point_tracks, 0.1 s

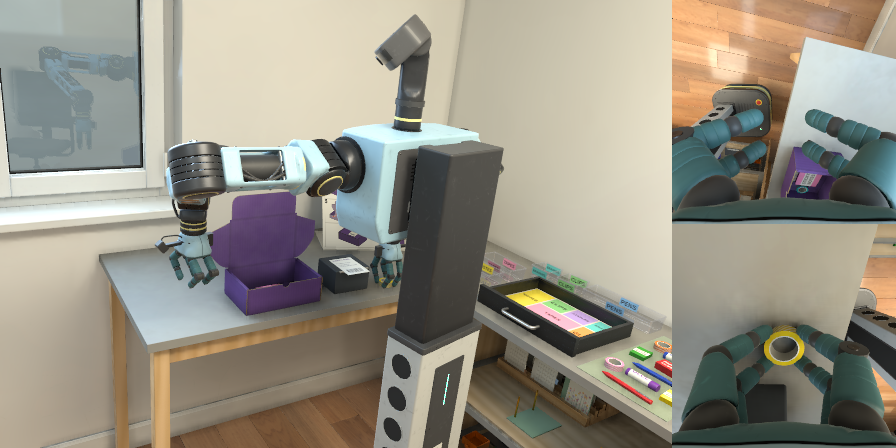R 156 178 1834, -9 94 32, 53 32 -79, 23, tips 19 -19 130, 19 21 130, -19 18 130, -19 -18 130. L -338 143 1382, -9 94 32, -67 -30 68, 36, tips 19 26 110, 19 -26 110, -19 -26 110, -19 26 111. Base. Camera 1542, 9 -94 -32
0: (389.3, 244.2, 1.795)
1: (380.7, 277.2, 1.851)
2: (388.9, 282.6, 1.817)
3: (0.019, -0.019, 0.130)
4: (0.019, 0.021, 0.130)
5: (-0.019, 0.018, 0.130)
6: (-0.019, -0.018, 0.130)
10: (192.3, 236.0, 1.343)
11: (186.0, 279.2, 1.401)
12: (197.9, 287.9, 1.363)
13: (0.019, 0.026, 0.110)
14: (0.019, -0.026, 0.110)
15: (-0.019, -0.026, 0.110)
16: (-0.019, 0.026, 0.111)
base: (0.000, 0.000, 0.000)

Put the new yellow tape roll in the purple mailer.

0: (390.2, 238.2, 1.789)
1: (382.9, 272.3, 1.839)
2: (388.4, 275.8, 1.817)
3: (0.018, -0.007, 0.126)
4: (0.019, 0.000, 0.123)
5: (-0.019, -0.001, 0.122)
6: (-0.019, 0.001, 0.123)
10: (192.4, 236.0, 1.343)
11: (186.0, 279.2, 1.401)
12: (197.8, 287.9, 1.363)
13: (0.019, 0.026, 0.111)
14: (0.019, -0.026, 0.111)
16: (-0.019, 0.027, 0.111)
